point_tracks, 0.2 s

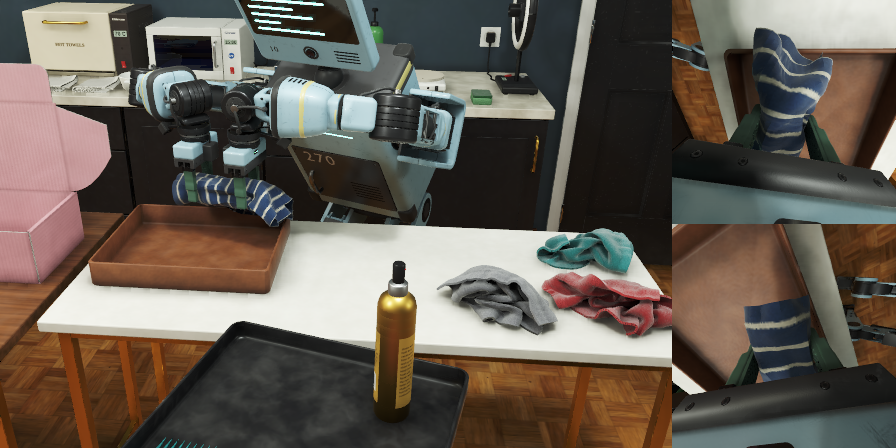R -299 -74 1459, 1 90 44, 31 -42 85, 58. L -189 -57 1423, 0 90 44, -31 42 -85, 54. Base. Camera 1477, 1 -90 -43
0: (194.3, 137.5, 1.406)
1: (191.0, 196.1, 1.426)
2: (208.1, 182.8, 1.493)
10: (243.9, 143.4, 1.371)
11: (239.7, 203.1, 1.392)
12: (254.2, 190.1, 1.455)
base: (0.000, 0.000, 0.000)

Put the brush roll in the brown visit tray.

0: (185.6, 141.4, 1.388)
1: (183.0, 200.7, 1.407)
2: (198.3, 187.5, 1.473)
10: (237.0, 147.3, 1.359)
11: (234.2, 207.4, 1.380)
12: (246.5, 194.2, 1.442)
